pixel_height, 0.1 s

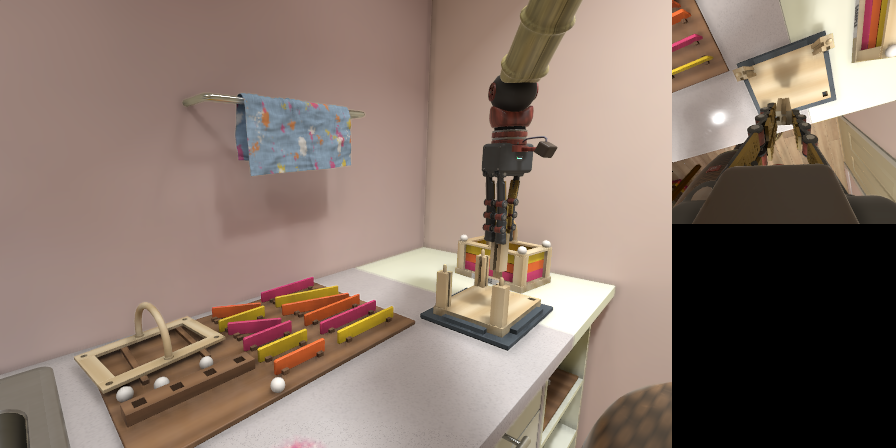R 341 152 714, -1 100 -1, 89 1 45, 23. Base. Camera 351, 0 18 98, 100 1 0

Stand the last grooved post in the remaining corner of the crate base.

R518238179500487499489 B500500500
